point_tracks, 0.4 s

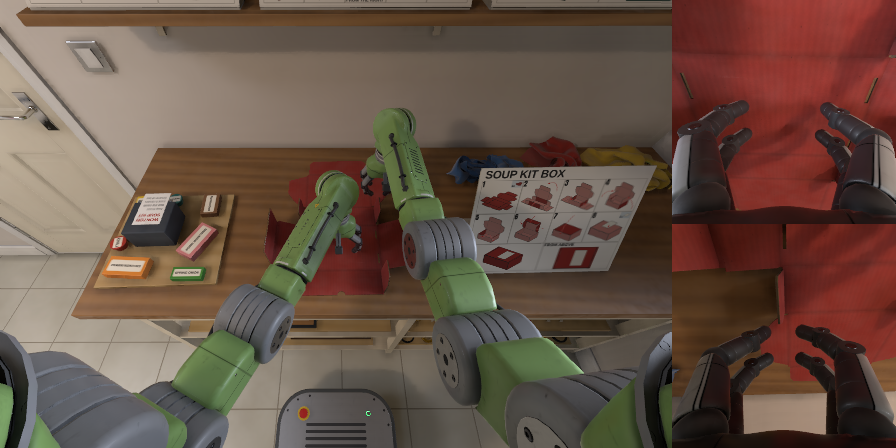R 126 -111 873, -2 42 91, -100 1 -2, 26, tips 18 -21 146, 18 21 147, -18 21 147, -18 -21 147. L 5 59 837, 1 51 86, -100 2 0, 79, tips 19 48 146, 18 -47 147, -18 -47 147, -18 48 147. Base. Head 0 55. Camera 751, 0 -57 -82
0: (383.5, 162.1, 0.764)
1: (384.5, 186.3, 0.873)
2: (369.2, 186.4, 0.873)
3: (0.018, -0.021, 0.146)
4: (0.018, 0.021, 0.147)
5: (-0.018, 0.021, 0.147)
6: (-0.018, -0.021, 0.147)
10: (336.4, 221.8, 0.734)
11: (319.6, 243.6, 0.837)
12: (353.8, 242.9, 0.836)
13: (0.019, 0.048, 0.146)
14: (0.018, -0.047, 0.147)
15: (-0.018, -0.047, 0.147)
16: (-0.018, 0.048, 0.147)
base: (0.000, 0.000, 0.000)
head: (0.000, 0.961)

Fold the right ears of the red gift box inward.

0: (382.1, 171.7, 0.796)
1: (383.2, 193.9, 0.905)
2: (368.4, 194.0, 0.904)
3: (0.018, -0.022, 0.146)
10: (337.7, 227.3, 0.755)
11: (321.0, 247.9, 0.858)
12: (354.6, 247.1, 0.859)
13: (0.019, 0.048, 0.147)
14: (0.018, -0.048, 0.147)
15: (-0.018, -0.048, 0.147)
